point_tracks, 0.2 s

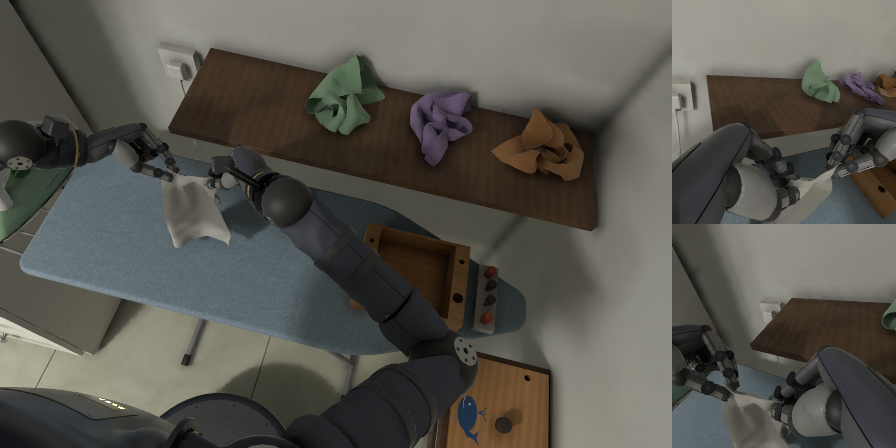R -215 -76 798, -75 26 61, 9 -88 47, 0, tips 15 42 125, 23 49 125, 5 48 127, -10 43 56, -22 42 51. L -294 -97 800, 68 55 48, -34 82 -46, 0, tips 15 -34 125, 23 -48 125, 7 -47 125, -10 -43 56, -22 -42 51. Base. Camera 1833, 7 -47 -88
0: (257.0, 156.0, 0.724)
1: (212.0, 184.4, 0.793)
2: (214.4, 175.0, 0.802)
3: (0.015, 0.042, 0.125)
4: (0.023, 0.049, 0.125)
5: (0.005, 0.048, 0.127)
6: (-0.010, 0.043, 0.056)
7: (-0.022, 0.042, 0.051)
10: (106.1, 123.7, 0.742)
11: (165.8, 172.7, 0.795)
12: (171.6, 164.1, 0.804)
13: (0.015, -0.034, 0.125)
14: (0.023, -0.048, 0.125)
15: (0.007, -0.047, 0.125)
16: (-0.010, -0.043, 0.056)
17: (-0.022, -0.042, 0.051)
base: (0.000, 0.000, 0.000)

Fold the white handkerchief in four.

0: (256.9, 156.0, 0.724)
1: (211.9, 184.4, 0.793)
2: (214.3, 175.0, 0.802)
3: (0.018, 0.067, 0.114)
4: (0.020, 0.036, 0.120)
5: (0.005, 0.035, 0.119)
6: (-0.010, 0.043, 0.055)
7: (-0.021, 0.041, 0.051)
10: (106.0, 123.6, 0.742)
11: (165.7, 172.7, 0.795)
12: (171.5, 164.1, 0.804)
13: (0.017, -0.060, 0.115)
14: (0.020, -0.038, 0.121)
15: (0.004, -0.036, 0.119)
16: (-0.010, -0.044, 0.056)
17: (-0.021, -0.041, 0.052)
